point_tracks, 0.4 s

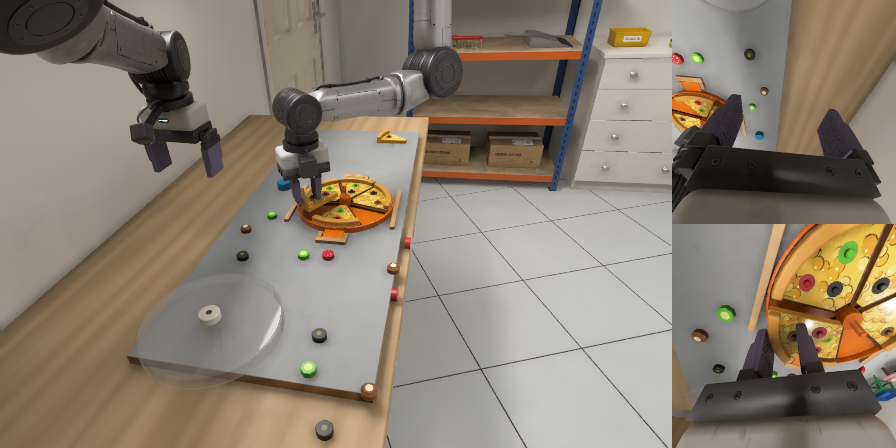R -61 -63 885, 7 84 54, 94 -24 25, 30. L -253 -102 733, 6 84 55, -95 -12 28, 94. Base. Camera 495, -6 -84 -54
0: (299.2, 137.1, 0.820)
1: (293.9, 194.9, 0.878)
2: (317.1, 189.6, 0.891)
10: (167.5, 92.6, 0.667)
11: (158.7, 160.5, 0.749)
12: (215.8, 165.7, 0.717)
base: (0.000, 0.000, 0.000)

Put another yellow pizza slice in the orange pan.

0: (299.9, 141.6, 0.827)
1: (297.4, 198.4, 0.886)
2: (315.0, 194.4, 0.895)
10: (167.6, 92.7, 0.667)
11: (158.7, 160.6, 0.749)
12: (215.9, 165.7, 0.717)
